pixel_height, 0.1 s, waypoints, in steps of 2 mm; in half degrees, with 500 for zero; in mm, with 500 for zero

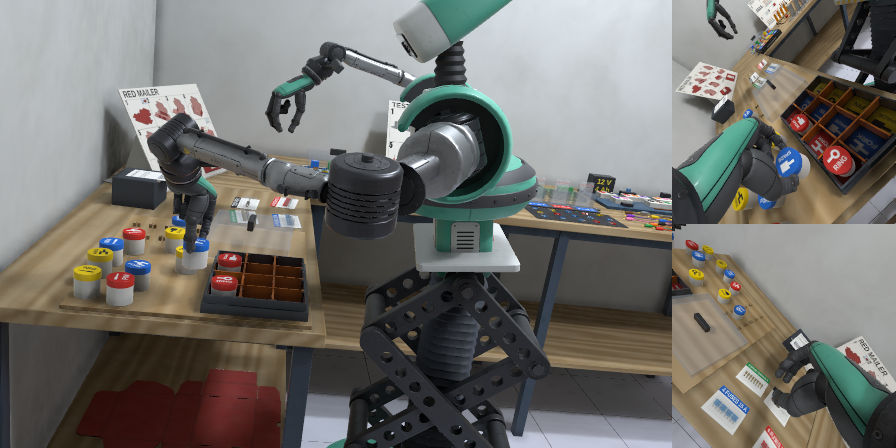R -97 254 1674, -1 100 0, -94 -1 -33, 16, tips 15 31 124, 24 62 125, 6 62 125, -10 40 66, -22 39 59. L -196 383 1103, -2 100 1, -16 1 -99, 25, tips 15 -18 124, 15 -73 125, 7 -43 67, -10 -41 59, -21 -40 54. Camera 1298, 4 28 96, 99 -13 0

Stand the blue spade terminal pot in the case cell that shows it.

R284126522500498500501t500501500i500499500m500499500r500500500l500500500 L237232465499528499486t501489498i502511498m500499497r500499499l500499498
